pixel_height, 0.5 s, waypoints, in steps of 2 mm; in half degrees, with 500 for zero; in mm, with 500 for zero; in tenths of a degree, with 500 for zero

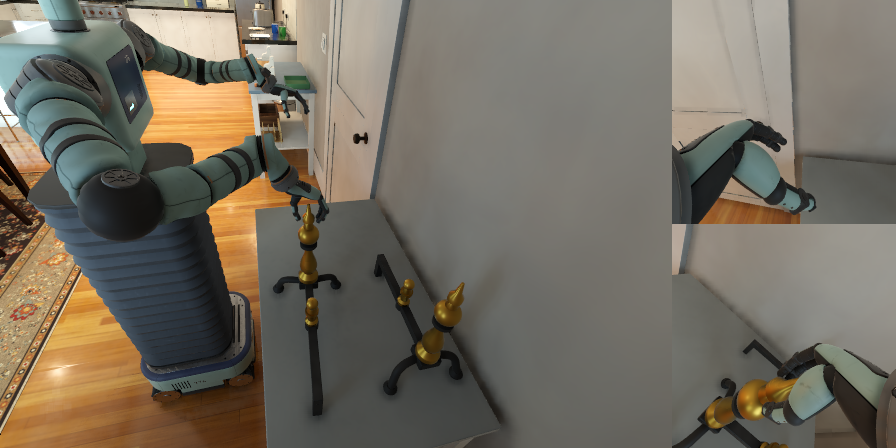R -39 475 589, -1 100 -1, 99 1 11, 36, tips 12 15 104, 18 64 105, 3 64 106. L -112 394 1072, 45 76 -47, -72 0 -69, 69, tips 13 1 104, 18 -81 106, 3 -80 106. Base. Camera 1552, 4 64 77, 100 -6 0

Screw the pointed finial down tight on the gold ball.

R307216538500385500501t500499500i500501500m500500500 L297112579500500500501t500500500i500499500m500500500 B500500500
